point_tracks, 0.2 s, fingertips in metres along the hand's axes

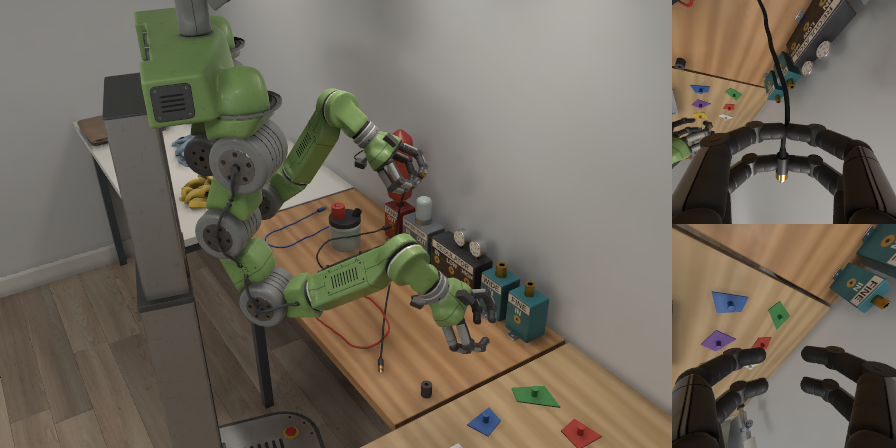R 293 216 1319, 68 60 42, 37 -77 51, 34, tips 18 -25 131, 18 25 131, -18 25 131, -18 -25 131. L 187 -91 1520, 74 66 17, 45 -66 61, 0, tips 18 8 129, 18 -6 130, -18 -13 129, -18 10 128. Base. Camera 1061, -5 -86 -51
0: (446.2, 298.7, 1.269)
1: (479.6, 344.1, 1.305)
2: (486.6, 320.8, 1.333)
3 thumb: (0.018, -0.025, 0.131)
4 index: (0.018, 0.025, 0.131)
5 middle: (-0.018, 0.025, 0.131)
6 ring: (-0.018, -0.025, 0.131)
10: (379.1, 147.4, 1.500)
11: (418.9, 180.2, 1.526)
12: (415.6, 185.7, 1.514)
13 thumb: (0.018, 0.008, 0.129)
14 index: (0.018, -0.006, 0.130)
15 middle: (-0.018, -0.013, 0.129)
16 ring: (-0.018, 0.010, 0.128)
base: (0.000, 0.000, 0.000)

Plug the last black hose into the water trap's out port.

0: (446.0, 298.6, 1.269)
1: (479.5, 344.1, 1.305)
2: (486.5, 320.8, 1.333)
4 index: (0.018, 0.025, 0.130)
5 middle: (-0.018, 0.025, 0.130)
6 ring: (-0.018, -0.025, 0.130)
10: (375.5, 128.8, 1.484)
11: (418.7, 158.9, 1.507)
12: (416.5, 163.8, 1.492)
13 thumb: (0.018, -0.013, 0.112)
14 index: (0.018, 0.025, 0.101)
15 middle: (-0.018, 0.018, 0.104)
16 ring: (-0.018, -0.020, 0.104)
